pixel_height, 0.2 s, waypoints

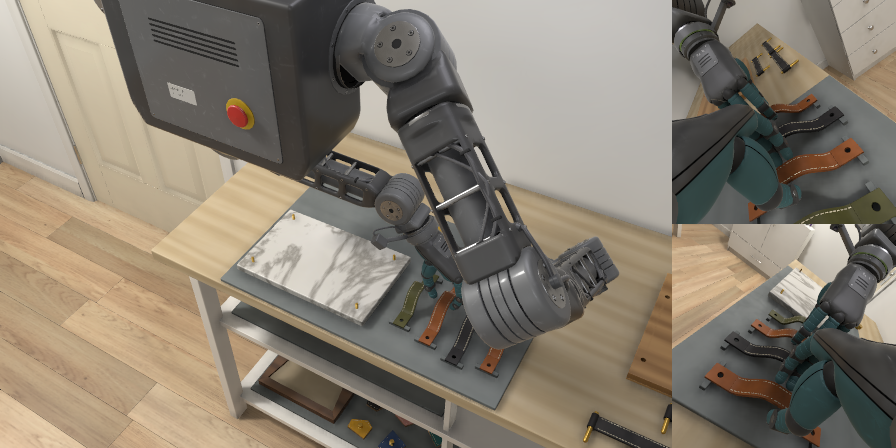R 257 1033 811, 0 100 0, -85 0 53, 32, tips 15 24 124, 24 70 125, 6 71 125, -10 40 65. L 147 1033 880, 1 100 1, -84 0 54, 30, tips 15 -25 125, 24 -70 125, 6 -70 125, -10 -40 66. Base. Camera 1094, -4 69 73, 100 6 0

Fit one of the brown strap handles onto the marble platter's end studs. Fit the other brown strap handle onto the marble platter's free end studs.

R507323059500500500501t499500500i500499500m500499500r500500500 L443297059500500500501t500501500i500501500m500499500r500501500 B500500500
